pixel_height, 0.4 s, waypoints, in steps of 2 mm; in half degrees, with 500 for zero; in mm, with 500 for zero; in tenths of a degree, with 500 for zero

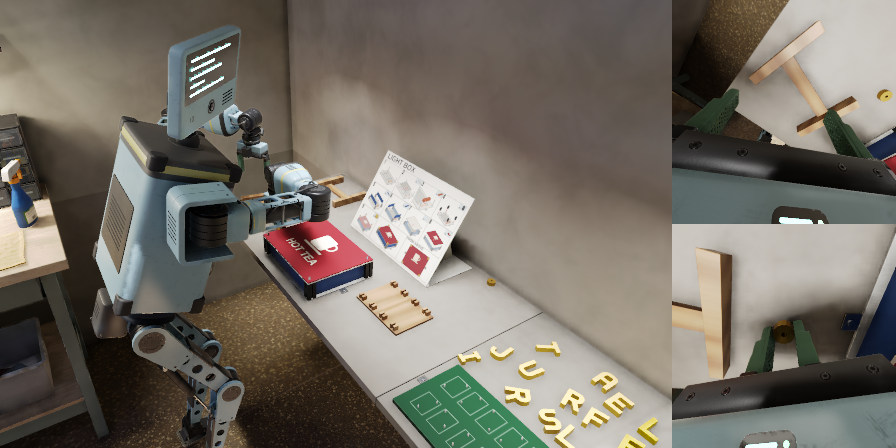R -198 959 1587, 0 100 0, 73 0 -69, 25. L -307 836 1779, 0 100 0, 87 0 -49, 108. Base. Camera 1842, 0 51 86, 100 -1 0

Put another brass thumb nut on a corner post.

R285214471499498500475 L253171503 B500500500
